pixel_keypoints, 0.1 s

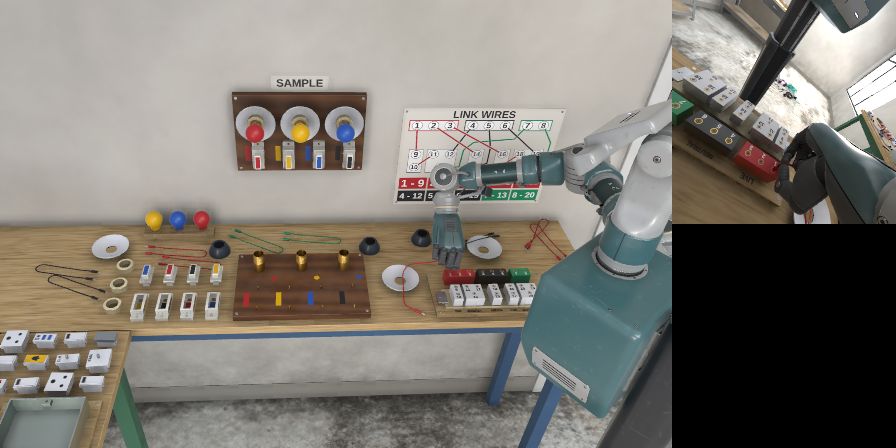R 285 106 1485, -4 81 58, 6 59 -81, 0, tips 18 40 107, 19 52 108, 6 44 74, -10 40 66, -22 39 59. Base. Camera 1916, 3 -78 -63

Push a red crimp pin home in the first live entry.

R619508503t502515491i503486490m500500497r500501498l500500498 B500500500
